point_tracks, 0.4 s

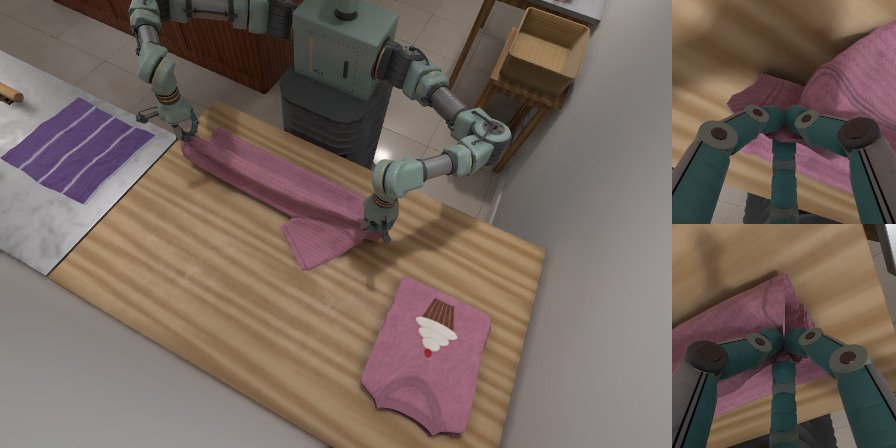R -461 -274 1090, -7 46 89, -5 -89 45, 3, tips 0 -10 147, 6 3 148, -10 5 147. L 107 6 992, -8 45 89, -84 46 -30, 2, tips 0 8 147, 6 -4 147, -10 -6 147. Base. Camera 1003, 7 -45 -89
0: (172.0, 104.8, 0.983)
1: (184.7, 137.0, 1.085)
2: (185.8, 131.3, 1.095)
3: (0.000, -0.010, 0.147)
4: (0.006, 0.003, 0.148)
5: (-0.010, 0.005, 0.147)
10: (381.4, 203.7, 0.886)
11: (370.0, 226.8, 0.989)
12: (376.2, 223.2, 0.996)
13: (0.000, 0.008, 0.147)
14: (0.006, -0.004, 0.147)
15: (-0.010, -0.006, 0.147)
base: (0.000, 0.000, 0.000)

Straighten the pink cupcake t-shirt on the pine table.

0: (174.6, 98.3, 0.981)
1: (186.5, 134.4, 1.077)
2: (188.8, 122.1, 1.099)
3: (0.000, 0.015, 0.131)
4: (-0.026, -0.015, 0.120)
5: (0.020, -0.012, 0.123)
10: (384.9, 196.9, 0.883)
11: (369.6, 222.7, 0.983)
12: (382.9, 215.1, 0.997)
13: (0.000, -0.015, 0.131)
14: (-0.024, 0.013, 0.122)
15: (0.018, 0.011, 0.124)
